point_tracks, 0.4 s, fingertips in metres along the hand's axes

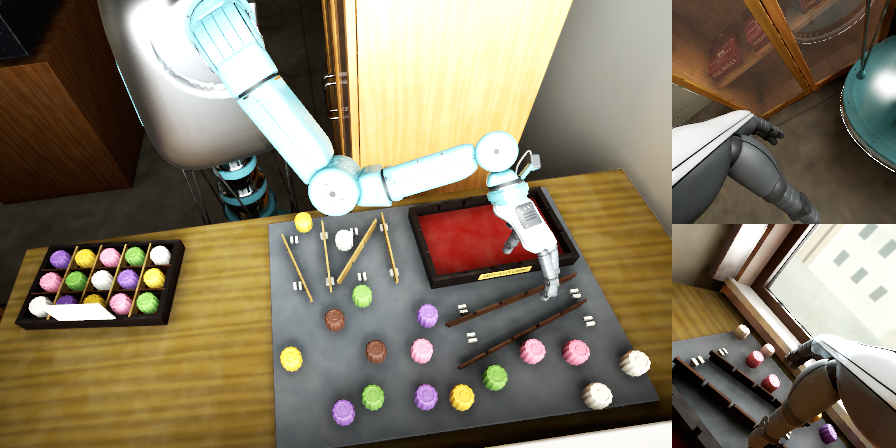R 343 80 769, 15 75 65, 33 58 -74, 96, tips 15 -11 123, 21 104 125, 4 105 125. L -378 -294 1645, -25 67 70, -88 14 -45, 96, tips 15 12 123, 21 -106 124, 4 -106 125. Base. Camera 1642, -6 -58 -81
0: (537.4, 217.1, 0.691)
1: (506.5, 247.5, 0.812)
2: (549.5, 290.4, 0.726)
3 thumb: (0.015, -0.011, 0.123)
4 index: (0.021, 0.104, 0.125)
5 middle: (0.004, 0.105, 0.125)
10: (239.3, 119.9, 1.561)
11: (221.1, 147.1, 1.618)
12: (251.0, 145.2, 1.671)
13 thumb: (0.015, 0.012, 0.123)
14 index: (0.021, -0.106, 0.124)
15 middle: (0.004, -0.106, 0.125)
base: (0.000, 0.000, 0.000)

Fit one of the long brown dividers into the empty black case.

0: (535.4, 239.4, 0.711)
1: (507.3, 265.9, 0.825)
2: (535.3, 299.3, 0.770)
3 thumb: (0.015, 0.009, 0.124)
4 index: (0.021, 0.084, 0.126)
5 middle: (0.004, 0.085, 0.125)
10: (239.3, 119.9, 1.561)
11: (221.1, 147.1, 1.618)
12: (251.0, 145.3, 1.671)
